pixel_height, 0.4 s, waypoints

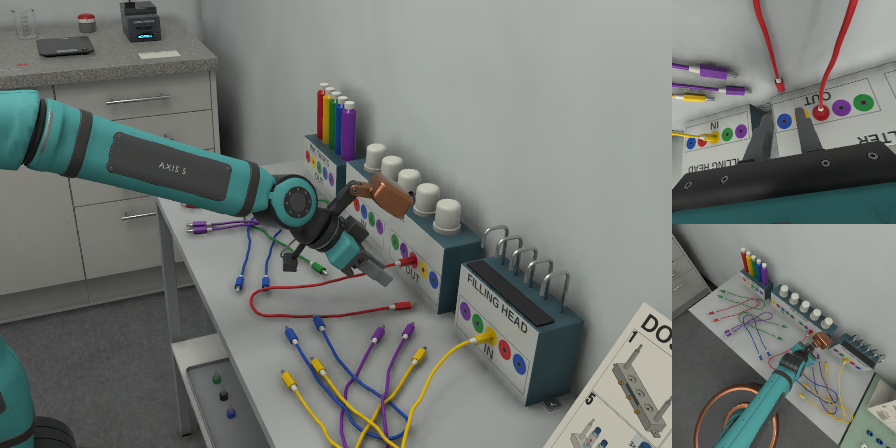R 87 628 1025, 71 68 19, -26 0 97, 29. Camera 710, 1 46 89, 100 -2 0

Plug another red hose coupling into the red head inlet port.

R397298024500502498500
